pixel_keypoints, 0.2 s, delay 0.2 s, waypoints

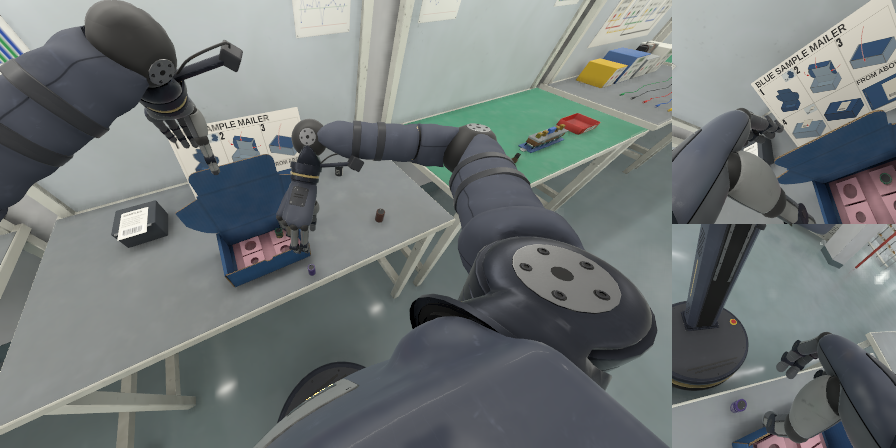R -67 32 538, 0 63 78, -28 75 -60, 48, tips 14 15 125, 23 78 126, 6 78 126, -10 40 66, -21 39 59. L -262 -143 453, 0 63 78, 56 65 -52, 96, tips 15 12 123, 21 -106 124, 4 -106 125, -13 -107 122, -28 -104 102. Base. Camera 1421, 0 -63 -78

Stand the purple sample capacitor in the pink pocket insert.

R467481555476514541468542552t500500500i500500500r500500500l500500500 L337297501 B500500500
